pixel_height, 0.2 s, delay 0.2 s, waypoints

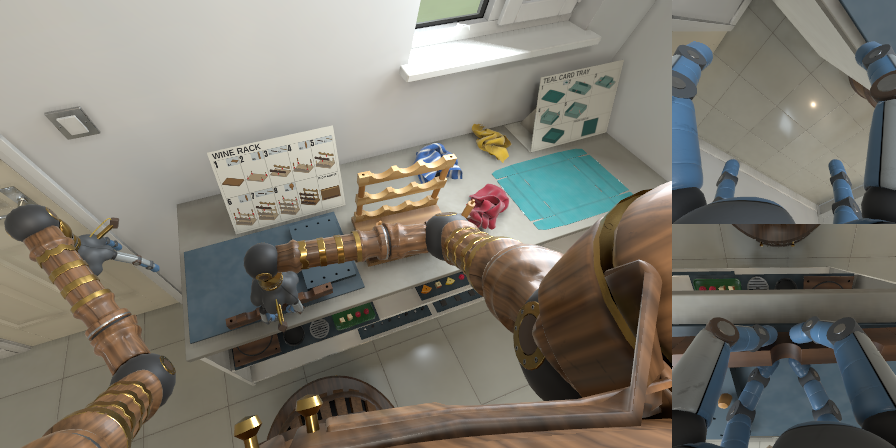R -159 887 304, 0 100 0, -89 0 45, 29, tips 0 -25 178, 25 -2 177, -2 24 178, -25 3 178. L -638 818 357, 0 100 0, 95 0 30, 195, tips 0 110 179, 110 0 179, 0 -110 179, -110 0 179. Base. Head -18 56. Camera 942, 0 83 55, 100 0 0

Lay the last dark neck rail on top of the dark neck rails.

R297278173500499500485t500508496i490505495m504489495r512492494 L113277124500500500500 B500500500
